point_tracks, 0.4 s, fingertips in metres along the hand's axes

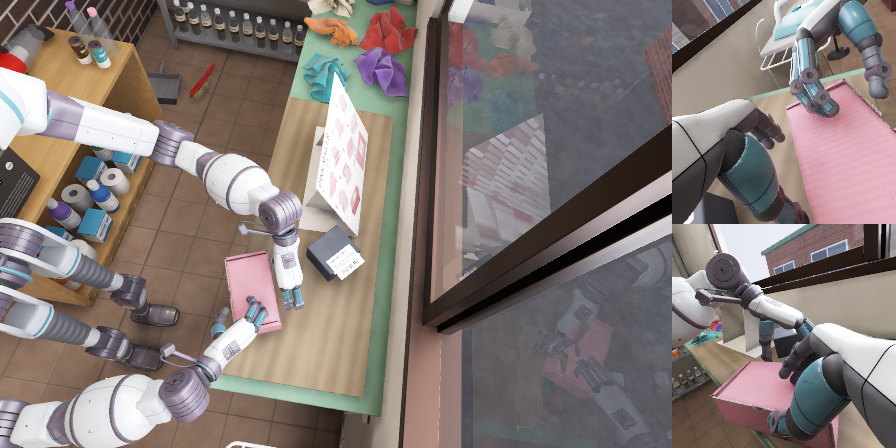R -259 223 1013, -17 -39 90, 94 -33 4, 50, tips 21 23 153, 30 93 155, 7 94 154. L -148 172 1087, -16 45 88, -37 -85 37, 104, tips 22 4 153, 30 -120 155, 6 -120 154. Base. Camera 1949, 11 -43 -90
0: (234.3, 337.0, 0.905)
1: (224.5, 311.6, 1.012)
2: (249.8, 302.6, 1.014)
3 thumb: (0.021, 0.023, 0.153)
4 index: (0.030, 0.093, 0.155)
5 middle: (0.007, 0.094, 0.154)
10: (284.8, 269.0, 0.981)
11: (276.2, 264.3, 1.110)
12: (290.2, 303.9, 1.063)
13 thumb: (0.022, 0.004, 0.153)
14 index: (0.030, -0.120, 0.155)
15 middle: (0.006, -0.120, 0.154)
base: (0.000, 0.000, 0.000)

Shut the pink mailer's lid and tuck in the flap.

0: (235.0, 336.4, 0.905)
1: (224.6, 311.2, 1.011)
2: (249.2, 302.6, 1.015)
3 thumb: (0.021, 0.023, 0.154)
5 middle: (0.004, 0.088, 0.155)
10: (285.5, 261.6, 0.945)
11: (276.6, 255.8, 1.076)
12: (291.8, 299.9, 1.026)
13 thumb: (0.022, 0.010, 0.153)
14 index: (0.030, -0.125, 0.155)
15 middle: (0.006, -0.126, 0.154)
